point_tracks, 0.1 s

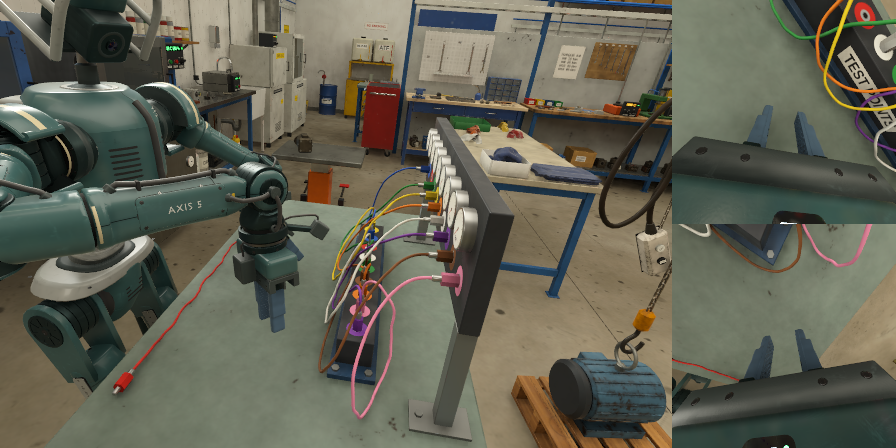R -101 144 598, 2 94 35, 58 27 -77, 32. L -110 78 1029, 51 68 53, 53 24 -82, 32. Base. Camera 562, 7 -90 -42
0: (263.9, 245.0, 0.556)
1: (262.9, 308.5, 0.618)
2: (277.9, 323.8, 0.578)
10: (267.1, 221.5, 0.965)
11: (298.3, 255.2, 1.007)
12: (289.8, 249.3, 1.050)
base: (0.000, 0.000, 0.000)

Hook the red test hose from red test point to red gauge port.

0: (258.9, 246.6, 0.561)
1: (256.5, 310.3, 0.621)
2: (272.2, 325.1, 0.582)
10: (267.4, 219.5, 0.978)
11: (297.8, 252.9, 1.022)
12: (288.7, 247.3, 1.063)
